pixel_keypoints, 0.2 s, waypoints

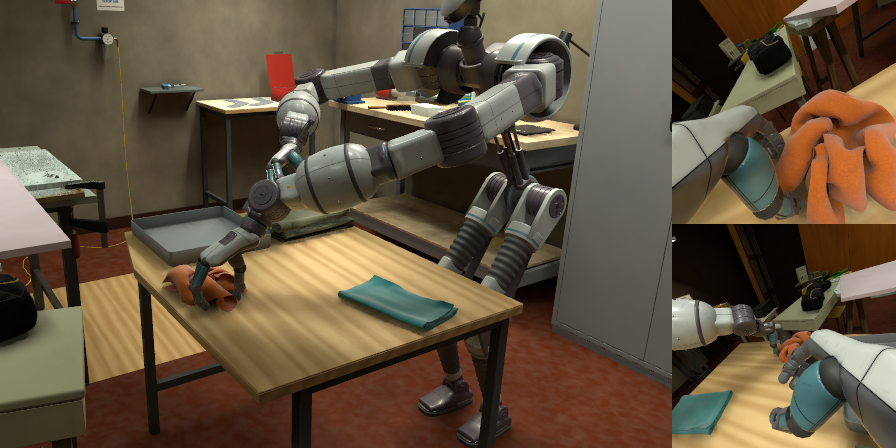R -105 -94 1790, 46 81 -37, -78 17 -61, 40, tips 21 28 153, 30 88 154, 6 88 154. L -270 168 1500, -5 95 30, 81 -13 58, 64, tips 21 -16 153, 29 -100 154, 6 -103 154. Base. Camera 1372, 3 -95 -31

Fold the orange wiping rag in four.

R443399499471446501452452498t500500500i500500499m500500500 L384535500401602501365612498t500507500i500497500m500501500 B500500500
